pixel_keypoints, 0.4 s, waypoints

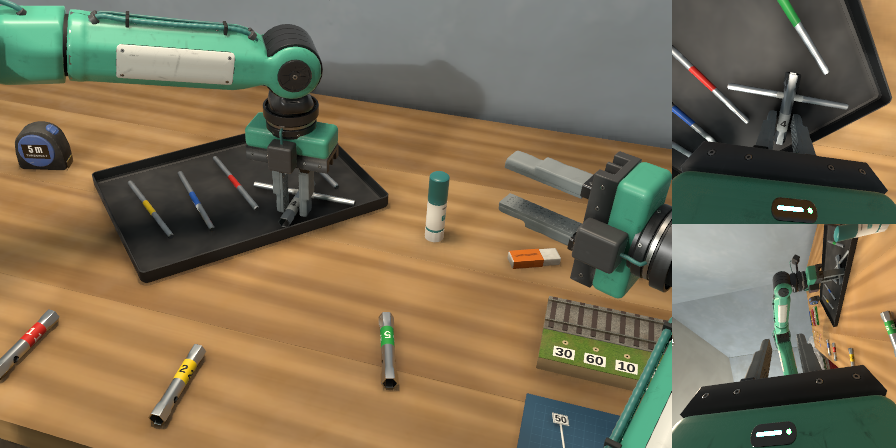R 166 -35 699, -76 -39 53, 0 80 60, 36. L -57 -28 1045, 0 80 60, 95 19 -25, 22. Camera 624, 0 -80 -60

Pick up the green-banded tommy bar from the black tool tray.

R807520499 L454317479471441481442433481
